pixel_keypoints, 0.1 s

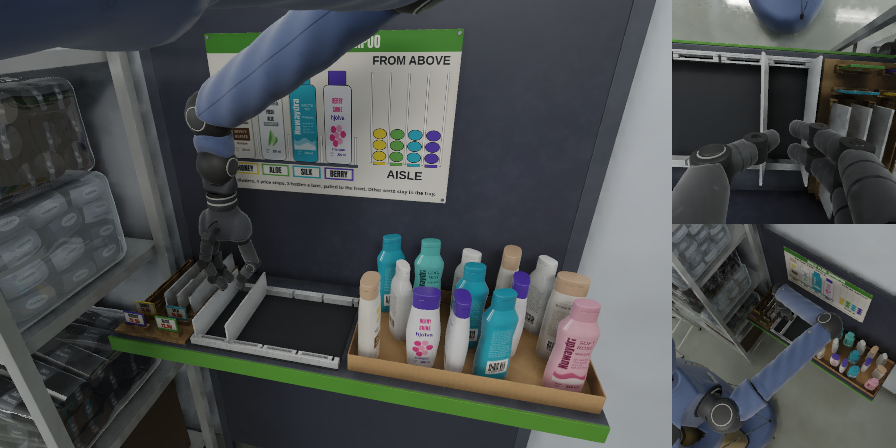R -229 121 892, -1 89 45, -97 -12 22, 10, tips 0 -17 177, 15 15 178, -15 16 178. Base. Camera 605, -2 -89 -45

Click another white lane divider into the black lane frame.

R372495526385567524373564524t500500499i500500500m500500500 B500500500
